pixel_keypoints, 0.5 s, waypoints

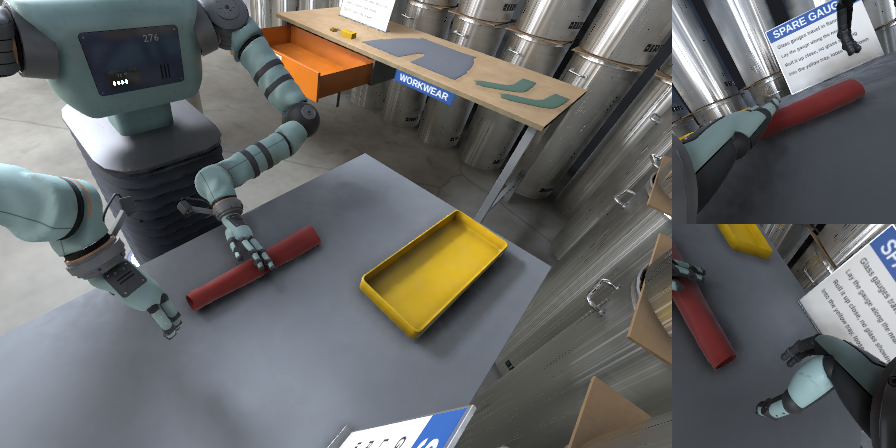R -280 138 492, -20 65 73, 83 50 -22, 63, tips 13 1 104, 18 77 105, 3 77 105. L -206 93 683, -4 98 17, -81 -13 58, 26, tips 47 -87 63, 23 -120 81, 5 -131 82. Base. Camera 550, 12 -70 -70

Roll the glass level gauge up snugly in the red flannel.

R299569500299609501339656499t500500500i500499500m500500500 L422508464416590464428598468t501500501i500500500m498505506 B500500500
